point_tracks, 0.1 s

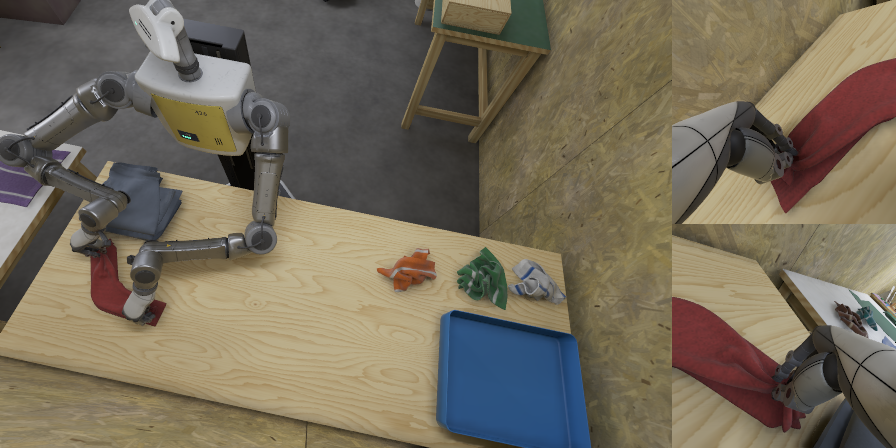R -846 100 1127, -8 42 91, -93 29 -21, 0, tips 17 42 134, 26 57 136, 3 57 135, -11 56 131. L -634 290 1058, -8 42 90, 50 -77 40, 0, tips 20 -55 130, 28 -62 137, 6 -59 136, -11 -58 132. Base. Camera 1150, 8 -42 -90
0: (76.8, 238.4, 1.019)
1: (102.2, 250.0, 1.130)
2: (96.1, 251.8, 1.125)
3: (0.017, 0.042, 0.134)
4: (0.026, 0.057, 0.136)
5: (0.003, 0.057, 0.135)
6: (-0.011, 0.056, 0.131)
10: (128.4, 302.2, 0.950)
11: (149.0, 306.4, 1.062)
12: (144.6, 311.6, 1.054)
13: (0.020, -0.055, 0.130)
14: (0.028, -0.062, 0.137)
15: (0.006, -0.059, 0.136)
16: (-0.011, -0.058, 0.132)
base: (0.000, 0.000, 0.000)

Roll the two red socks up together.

0: (76.6, 238.4, 1.018)
1: (108.9, 248.1, 1.134)
2: (89.0, 253.8, 1.120)
3: (0.014, 0.017, 0.134)
4: (0.025, 0.082, 0.135)
5: (0.007, 0.084, 0.136)
6: (-0.012, 0.081, 0.131)
10: (128.5, 302.3, 0.950)
11: (153.8, 301.0, 1.071)
12: (140.0, 317.5, 1.046)
13: (0.013, -0.018, 0.134)
14: (0.026, -0.083, 0.135)
15: (0.006, -0.083, 0.135)
16: (-0.011, -0.081, 0.131)
